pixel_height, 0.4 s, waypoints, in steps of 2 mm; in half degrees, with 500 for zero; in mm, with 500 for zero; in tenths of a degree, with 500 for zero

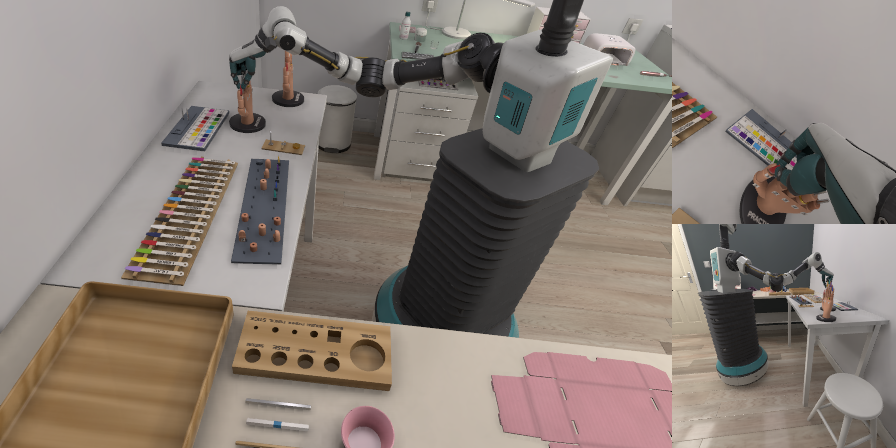R -245 565 1250, -10 99 -1, -99 -10 0, 0, tips 15 42 123, 16 54 125, 6 45 63, -10 43 56, -22 42 51. Base. Camera 1516, 6 66 75, 100 -8 0

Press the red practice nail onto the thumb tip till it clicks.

R240083477500500499500t503519491i505478489m500500501r500500501l500500500 B500500500
